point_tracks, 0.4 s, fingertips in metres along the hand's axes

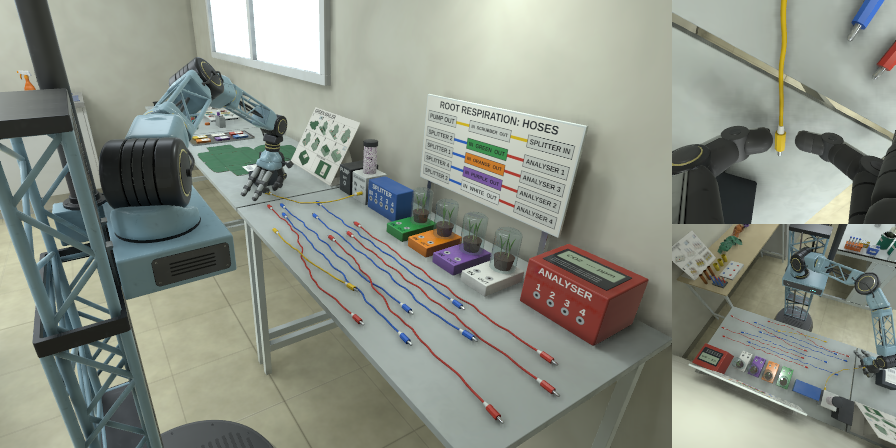R -271 -139 1761, -10 89 44, -57 31 -76, 23, tips 0 -24 158, 30 125 157, 0 22 160, -30 125 157. Base. Camera 659, 0 -90 -43
0: (271.0, 162.1, 1.708)
1: (273.4, 188.4, 1.777)
2: (266.4, 191.0, 1.745)
3 thumb: (0.000, -0.024, 0.158)
4 index: (0.030, 0.125, 0.157)
5 middle: (0.000, 0.022, 0.160)
6 ring: (-0.030, 0.125, 0.157)
base: (0.000, 0.000, 0.000)

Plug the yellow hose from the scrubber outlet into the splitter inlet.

0: (271.4, 164.3, 1.712)
1: (273.8, 190.5, 1.781)
2: (266.8, 193.1, 1.749)
4 index: (0.030, 0.124, 0.157)
